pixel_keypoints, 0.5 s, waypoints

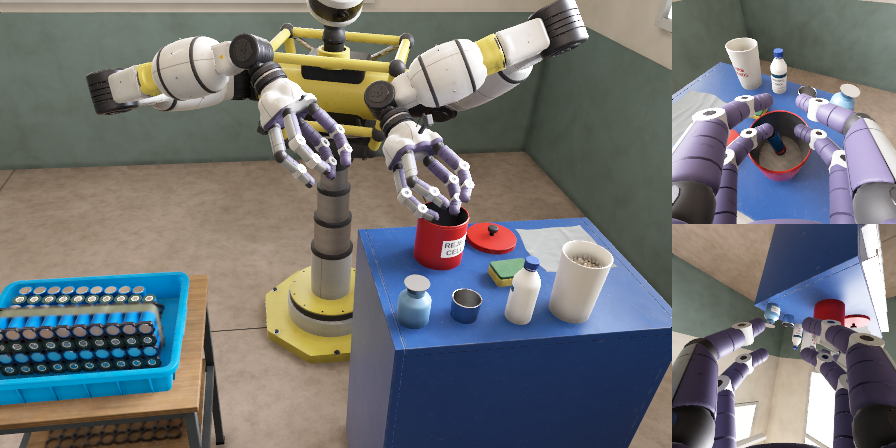R -25 -133 1357, 54 84 -8, 56 -28 78, 60, tips 30 -43 235, 29 42 235, -29 43 235, -29 -42 235. L 269 -48 1375, 43 82 -38, -86 25 -44, 36, tips 29 31 235, 29 -31 234, -29 -32 235, -29 32 234. Camera 1008, 3 -84 -55

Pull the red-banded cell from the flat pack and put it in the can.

R462354500478422498499411502t500501500i500500500m500500500r500500500 L587393489600456487622446492t500511500i500488500m500490500r500510500
